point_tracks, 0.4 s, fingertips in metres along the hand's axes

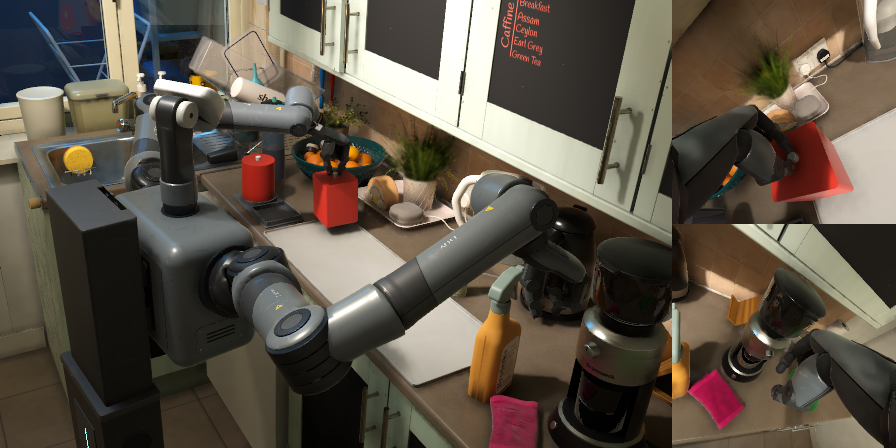R 330 133 1118, -4 89 45, 100 1 5, 8, tips 17 29 123, 25 63 125, 6 44 75, -13 41 66. L -3 -146 1931, -3 89 45, -81 24 -54, 1, tips 15 -33 123, 24 -55 125, 6 -45 63, -14 -43 56. Base. Camera 1826, 4 -89 -45
0: (561.2, 240.7, 1.064)
1: (538.6, 308.5, 1.117)
2: (556.1, 308.6, 1.119)
3 thumb: (0.017, 0.029, 0.123)
4 index: (0.025, 0.063, 0.125)
5 middle: (0.006, 0.044, 0.075)
6 ring: (-0.013, 0.041, 0.066)
10: (335.4, 125.9, 1.877)
11: (330.7, 169.3, 1.925)
12: (337.0, 167.7, 1.936)
13 thumb: (0.015, -0.033, 0.123)
14 index: (0.024, -0.055, 0.125)
15 middle: (0.006, -0.045, 0.063)
16 ring: (-0.014, -0.043, 0.056)
base: (0.000, 0.000, 0.000)

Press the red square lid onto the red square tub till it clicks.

0: (560.8, 240.7, 1.063)
1: (538.3, 308.5, 1.117)
2: (555.7, 308.6, 1.118)
5 middle: (0.006, 0.044, 0.074)
10: (314.4, 119.2, 1.892)
11: (310.3, 162.5, 1.939)
12: (316.4, 161.0, 1.951)
13 thumb: (0.018, -0.046, 0.119)
14 index: (0.023, -0.043, 0.120)
15 middle: (0.006, -0.045, 0.064)
16 ring: (-0.013, -0.043, 0.056)
